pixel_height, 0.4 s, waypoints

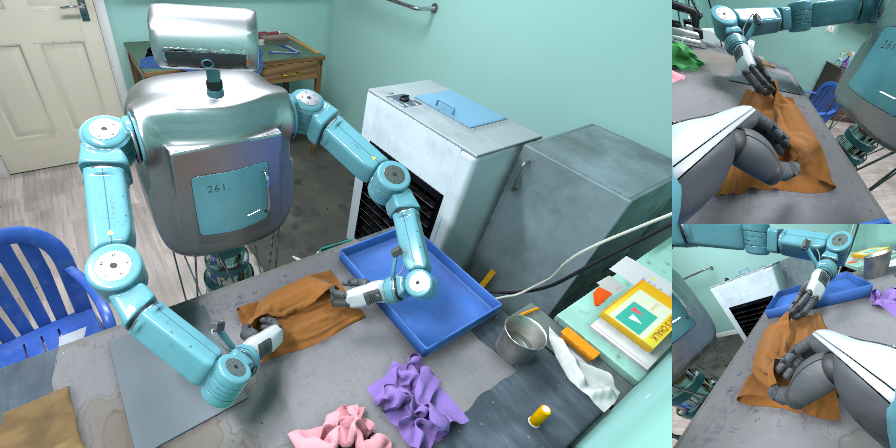R -117 767 537, -39 55 74, 91 11 39, 21, tips 15 29 124, 21 65 125, 4 65 125. L 81 766 667, -49 54 68, 76 -12 63, 22, tips 15 -28 124, 21 -65 125, 4 -65 125. Base. Camera 814, 6 64 77, 100 -9 0

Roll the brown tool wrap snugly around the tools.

R259330058458500474501t500500500i500500500m500499500 L345291058458500473499t500500500m500500500
